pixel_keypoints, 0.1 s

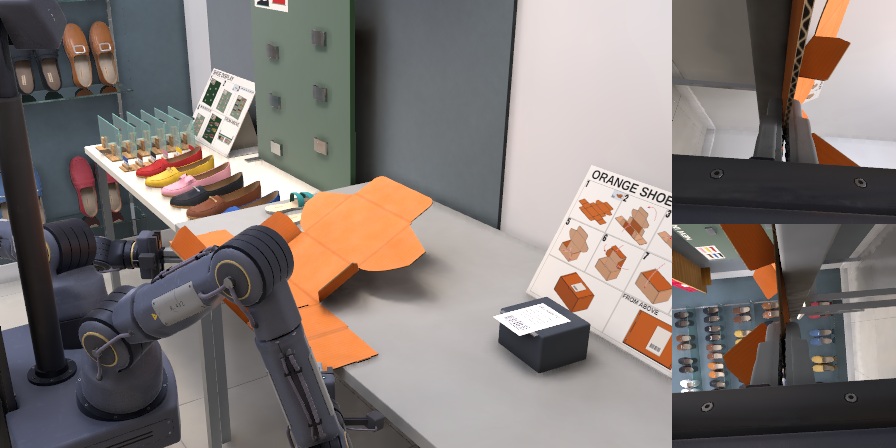R -34 261 1329, -8 -37 93, 1 93 37, 3. L -350 76 1805, 100 1 -4, 0 -93 -37, 3. Base. Camera 738, -1 -93 -37

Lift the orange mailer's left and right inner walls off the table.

R487779501484713502484725500 L306546498354532496356560501 B500500500
